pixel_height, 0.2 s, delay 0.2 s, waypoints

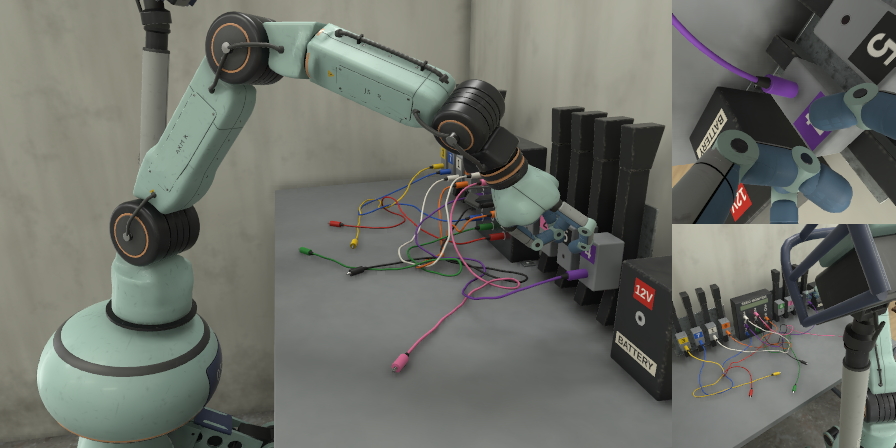R 310 313 708, 58 81 8, 80 -59 14, 35, tips 0 28 102, 21 12 132, -21 12 132. Base. Camera 447, -2 33 94, 100 6 0

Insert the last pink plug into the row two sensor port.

R529252138500520503499t500500500i501501500m500500500 B500499500
